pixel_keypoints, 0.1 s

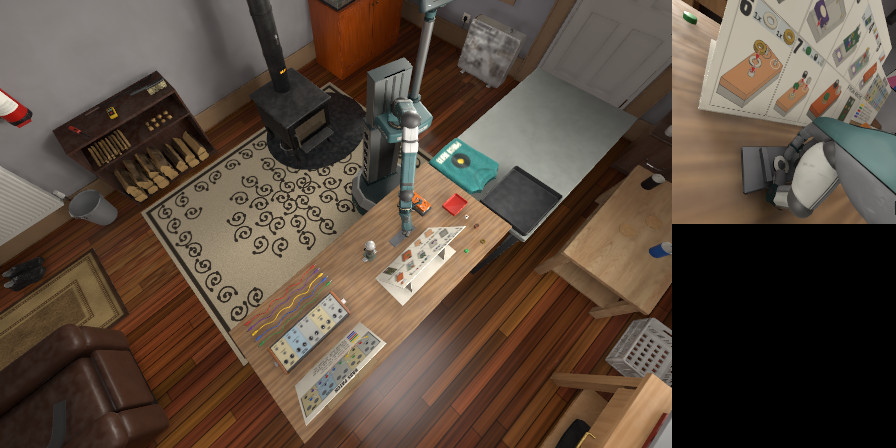R 390 37 1664, 8 42 90, -3 91 -42, 9, tips 17 30 106, 18 64 107, 6 43 69. Base. Camera 1551, -7 -42 -90

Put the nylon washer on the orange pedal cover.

R571494496568506494568509498t501503499i501496499m500500497 B500500500
